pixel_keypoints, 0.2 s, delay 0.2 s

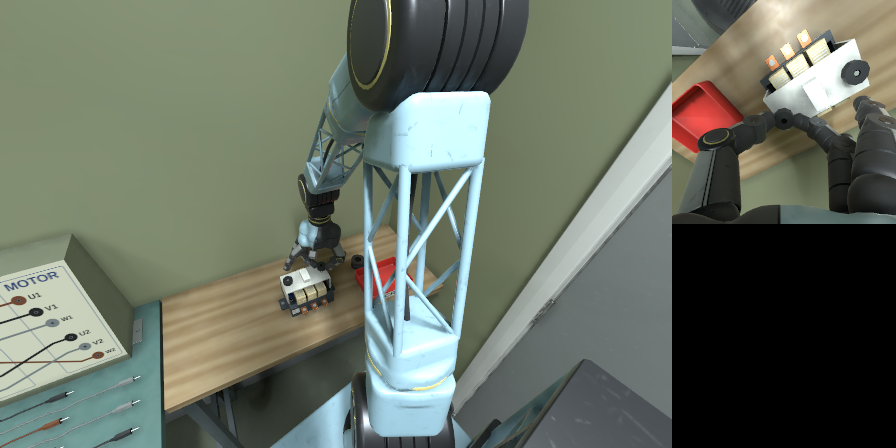R -45 120 874, -1 75 66, -98 -14 15, 20, tips 0 -23 174, 30 98 175, 0 21 177, -30 95 176. Camera 1648, 0 -75 -66

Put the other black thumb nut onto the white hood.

R483518506489562506481558506t500528487i500500500m500456475r500500500
